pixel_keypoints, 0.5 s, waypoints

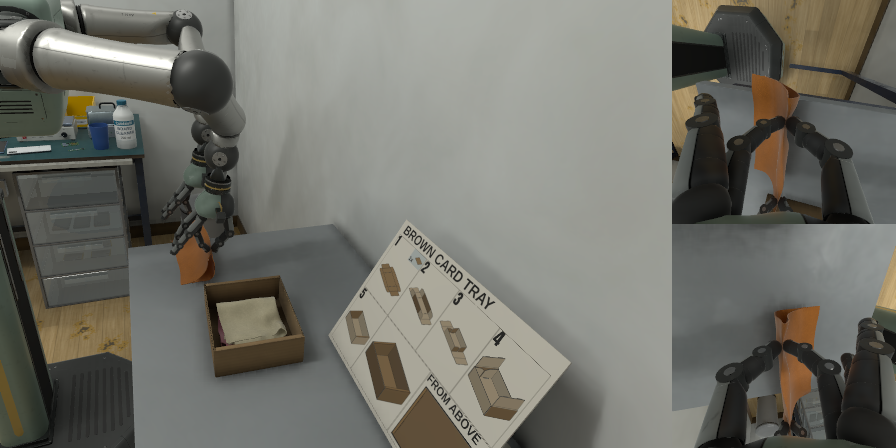R -307 53 1142, -22 90 39, -89 -1 -46, 0, tips 0 -12 145, 23 87 141, 0 6 147, -23 77 145. L -383 -29 1291, -21 90 38, 89 2 46, 0, tips 0 11 145, 23 -84 143, 0 -5 147, -23 -89 140. Base. Camera 670, 8 -89 -45

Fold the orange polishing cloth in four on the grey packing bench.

R399478528391543522384542521t500509496i500501500m500486493r500501500 L383435523378494520369493516t500493497i500495496m500513494r500499499 B500500500
